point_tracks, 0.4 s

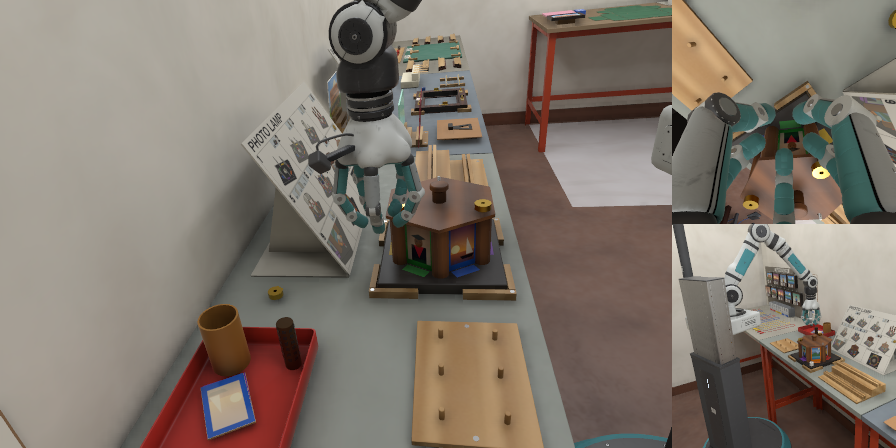R 65 -13 690, 13 87 48, 19 -50 85, 37, tips 0 -27 146, 25 -8 147, 16 22 147, -15 22 147, -25 -8 146. Base. Camera 502, -12 -87 -48
0: (372.3, 134.8, 0.632)
1: (377.5, 223.7, 0.665)
2: (381.9, 204.7, 0.714)
3: (0.000, -0.027, 0.146)
4: (0.025, -0.008, 0.147)
5: (0.016, 0.022, 0.147)
6: (-0.015, 0.022, 0.147)
7: (-0.025, -0.008, 0.146)
base: (0.000, 0.000, 0.000)

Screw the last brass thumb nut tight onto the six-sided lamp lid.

0: (313.9, 171.0, 0.671)
1: (330.2, 252.0, 0.704)
2: (320.0, 234.6, 0.753)
4: (0.025, -0.009, 0.147)
